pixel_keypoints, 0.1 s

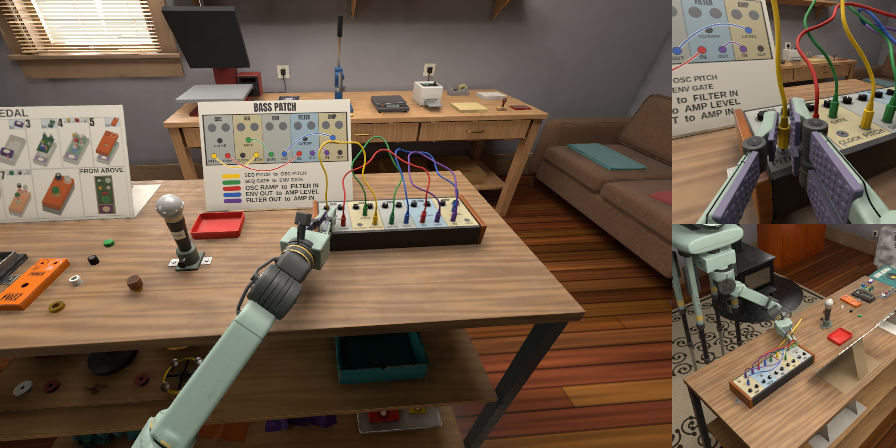R -21 -15 701, 32 -51 80, 95 19 -25, 10. Base. Head -4 36. Camera 1337, 0 -81 -59

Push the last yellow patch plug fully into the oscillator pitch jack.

R469539511486495511494497515 B500500500
